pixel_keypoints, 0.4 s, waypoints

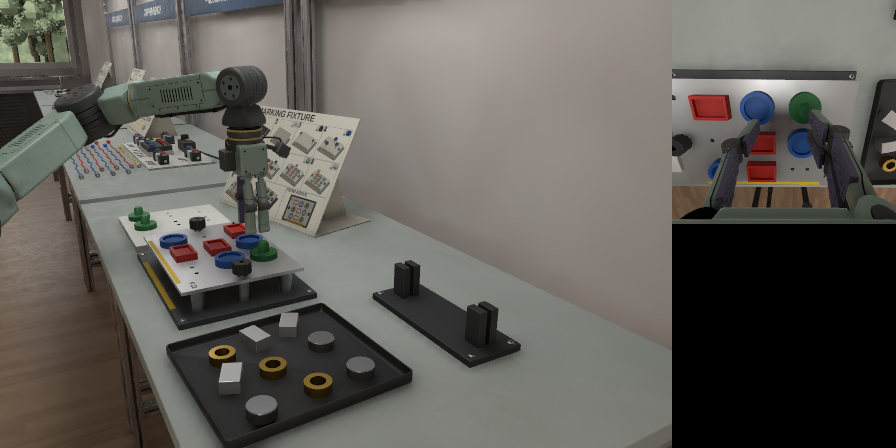R -163 -9 1065, 1 95 31, 48 27 -83, 61. Base. Camera 1305, 0 -95 -31

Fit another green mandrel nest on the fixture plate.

R364382588362460584375476585 B500500500
